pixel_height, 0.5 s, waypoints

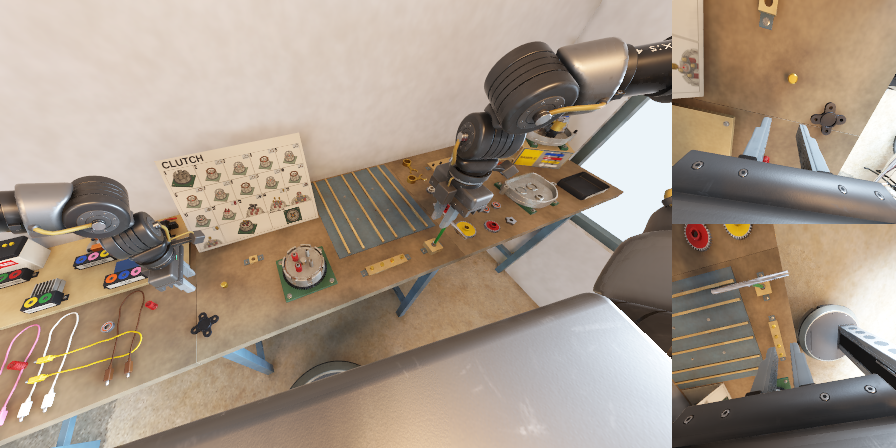R 246 403 336, 0 100 0, 37 0 -93, 18. L -389 558 252, 1 100 0, 38 0 -93, 36. Base. Head -15 51. Camera 645, 0 78 62, 100 0 0

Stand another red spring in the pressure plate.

R440218242 L137297064500500500500 B500500500
